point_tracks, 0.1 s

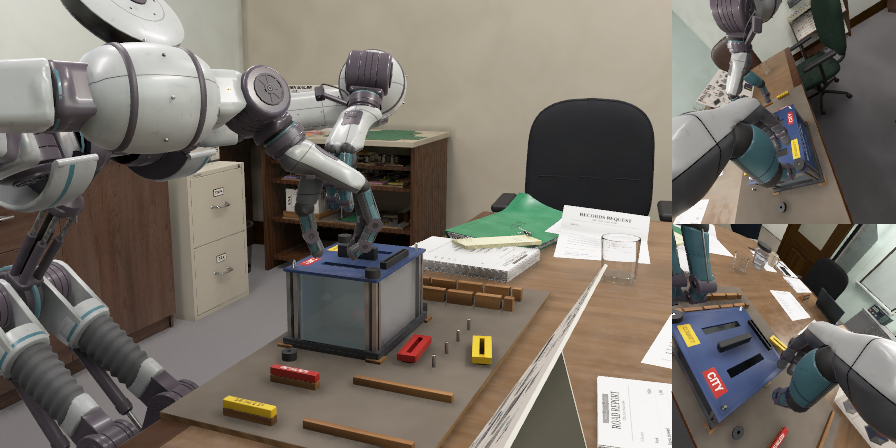R 0 33 1166, 1 98 21, 100 -2 2, 34, tips 21 30 153, 33 85 155, 9 85 155. L 17 -47 1387, 2 98 21, 25 -21 94, 35, tips 21 -30 154, 33 -85 155, 9 -85 154. Base. Camera 1223, -1 -98 -21
0: (334.0, 166.7, 1.141)
1: (317.2, 244.7, 1.166)
2: (352.5, 244.1, 1.167)
3: (0.021, 0.030, 0.153)
4: (0.033, 0.085, 0.155)
5: (0.009, 0.085, 0.155)
10: (343.2, 131.4, 1.362)
11: (347.7, 194.7, 1.413)
12: (340.5, 200.0, 1.362)
13: (0.021, -0.030, 0.154)
14: (0.033, -0.085, 0.155)
15: (0.009, -0.085, 0.154)
base: (0.000, 0.000, 0.000)

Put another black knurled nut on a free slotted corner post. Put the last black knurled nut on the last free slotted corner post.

0: (312.7, 175.6, 1.144)
1: (296.7, 252.4, 1.173)
2: (331.5, 253.2, 1.166)
3: (0.022, 0.030, 0.153)
4: (0.033, 0.085, 0.154)
5: (0.009, 0.084, 0.155)
10: (350.4, 123.5, 1.358)
11: (352.1, 187.2, 1.410)
12: (350.3, 192.4, 1.357)
13: (0.021, -0.031, 0.154)
14: (0.033, -0.086, 0.155)
